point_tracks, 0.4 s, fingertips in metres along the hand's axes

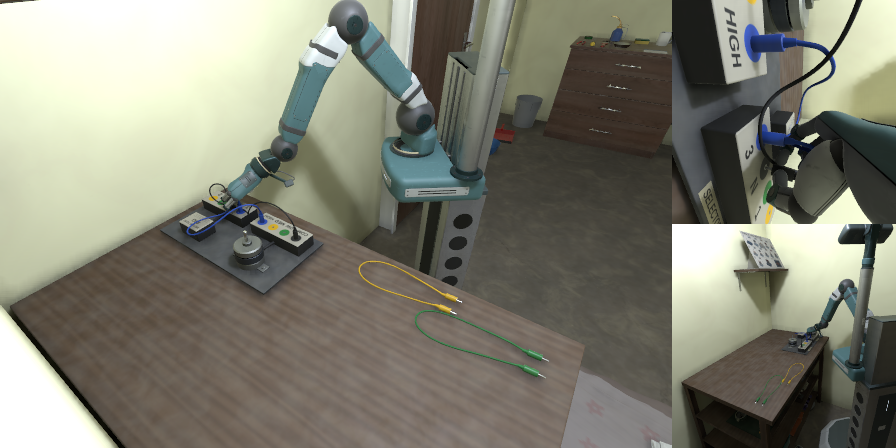R -319 -64 1102, -63 38 68, -48 50 -72, 1, tips 17 33 107, 22 55 110, 6 45 63. Base. Camera 667, -2 -80 -60
0: (246.1, 182.9, 1.021)
1: (229.6, 199.6, 1.110)
2: (224.7, 202.9, 1.095)
3 thumb: (0.017, 0.033, 0.107)
4 index: (0.022, 0.055, 0.110)
5 middle: (0.006, 0.045, 0.063)
base: (0.000, 0.000, 0.000)

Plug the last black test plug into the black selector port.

0: (247.3, 184.0, 1.024)
1: (230.7, 200.7, 1.113)
2: (226.1, 203.9, 1.098)
3 thumb: (0.018, 0.041, 0.103)
4 index: (0.021, 0.043, 0.103)
